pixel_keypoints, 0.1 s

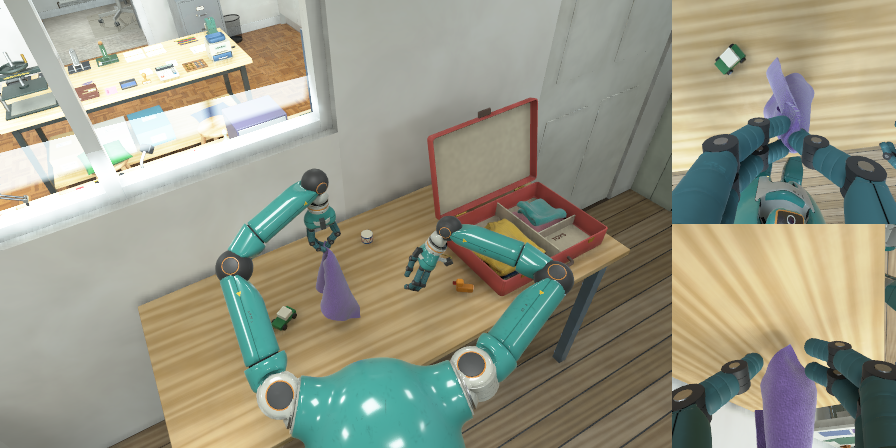R 232 175 1460, -39 70 61, 6 67 -74, 35, tips 0 -27 145, 12 25 147, -12 26 147. L -36 62 1366, 8 73 68, 96 -24 15, 0, tips 0 12 145, 12 -2 147, -12 -2 146. Base. Camera 1334, -9 -74 -67

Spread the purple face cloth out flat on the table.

R592545502569571503573593498t500500500i500500500m500500500 L484486499491531498484531499t500471482i500525485m500521487
